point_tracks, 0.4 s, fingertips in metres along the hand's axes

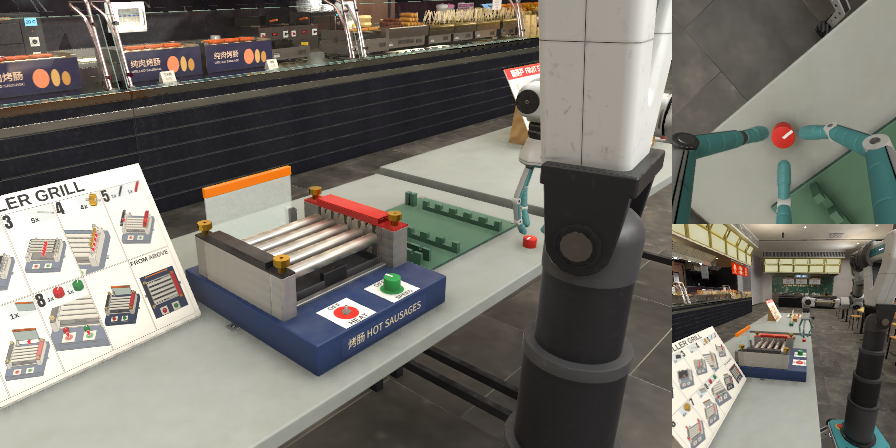R 436 6 1311, 1 93 37, -91 -15 40, 39, tips 0 -26 199, 22 13 199, -22 13 199. Base. Camera 1326, -2 -93 -37
0: (536.7, 173.8, 1.267)
1: (544.3, 227.5, 1.299)
2: (516.9, 223.6, 1.323)
3 thumb: (0.000, -0.026, 0.199)
4 index: (0.022, 0.013, 0.199)
5 middle: (-0.022, 0.013, 0.199)
base: (0.000, 0.000, 0.000)

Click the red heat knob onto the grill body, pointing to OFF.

0: (536.2, 178.3, 1.271)
1: (543.8, 231.6, 1.304)
2: (516.6, 227.7, 1.327)
3 thumb: (0.000, -0.025, 0.199)
4 index: (0.023, 0.012, 0.199)
